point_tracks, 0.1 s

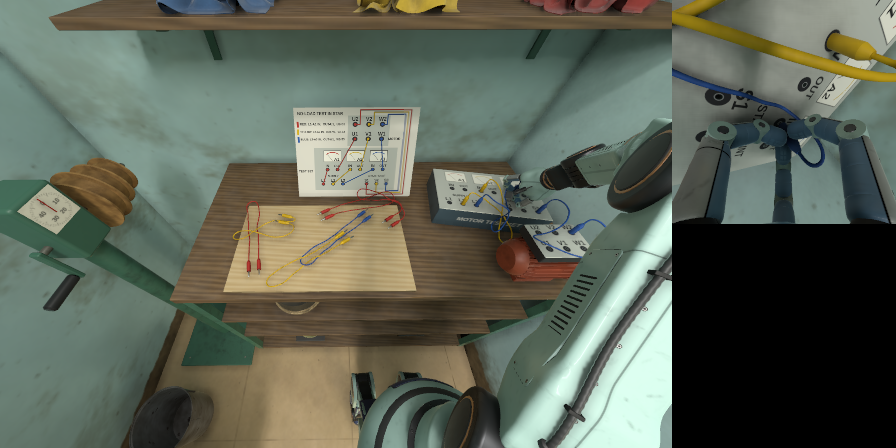R 588 -107 742, 12 8 99, 15 -99 6, 5, tips 0 -6 128, 12 6 133, -12 6 133. Base. Camera 1521, 0 -60 -80
0: (541.4, 181.2, 0.623)
1: (512.3, 194.4, 0.741)
2: (513.1, 186.9, 0.742)
3: (0.000, -0.006, 0.128)
4: (0.012, 0.006, 0.133)
5: (-0.012, 0.006, 0.133)
base: (0.000, 0.000, 0.000)

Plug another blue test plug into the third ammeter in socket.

0: (541.5, 178.4, 0.624)
1: (512.3, 194.9, 0.740)
2: (512.8, 186.0, 0.744)
3: (0.000, -0.009, 0.128)
4: (0.015, 0.007, 0.133)
5: (-0.015, 0.007, 0.133)
